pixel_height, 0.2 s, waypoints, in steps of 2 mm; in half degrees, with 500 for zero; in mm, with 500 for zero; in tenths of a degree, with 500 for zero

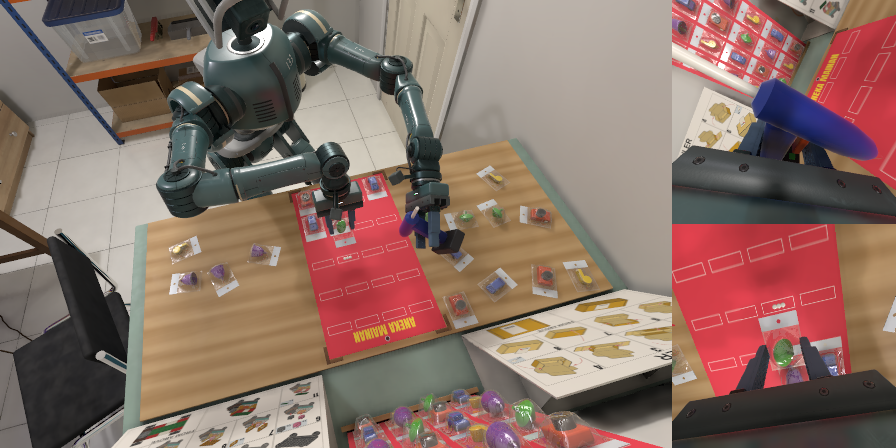R -21 746 440, 6 98 -19, -97 1 -25, 44. L 168 667 348, -4 38 -92, -32 87 37, 44. Base. Camera 1661, -4 86 51, 100 5 0

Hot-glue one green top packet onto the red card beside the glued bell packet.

R341226457500500500498 L426241497500500500497
